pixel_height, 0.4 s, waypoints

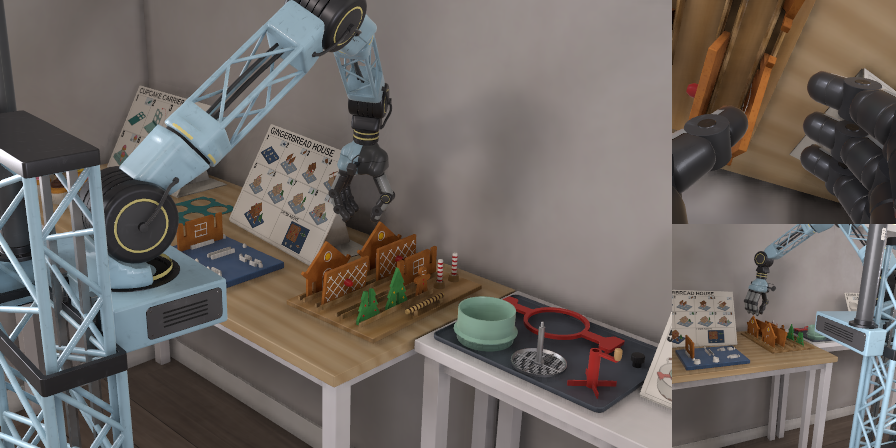R 62 730 2037, -5 100 7, -92 -8 39, 39, tips 0 -38 176, 30 24 178, 0 24 178, -30 25 178. Camera 908, 0 35 94, 100 -1 0

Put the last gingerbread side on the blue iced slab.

R400212184497530501488t500509499i500497500m500497500r500497500
